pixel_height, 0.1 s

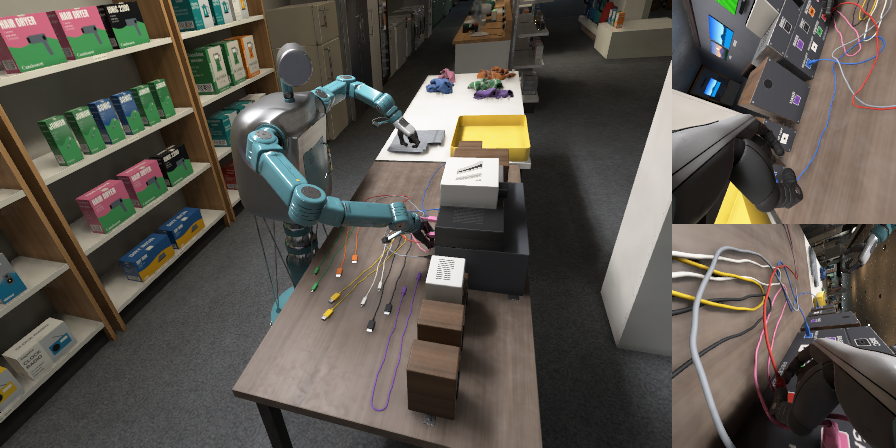R 236 789 1089, 55 82 -16, 29 -1 96, 1, tips 17 35 107, 19 57 109, 7 45 63. L 252 665 1660, 20 96 19, -69 0 73, 13, tips 17 -28 106, 17 -67 108, 6 -44 74. Base. Camera 830, -6 52 85, 99 12 0

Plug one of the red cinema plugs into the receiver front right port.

R435243040500499501499t505529478i506472476m500500500 L410147164500500500499t500500500i500500500m500500500 B500500500
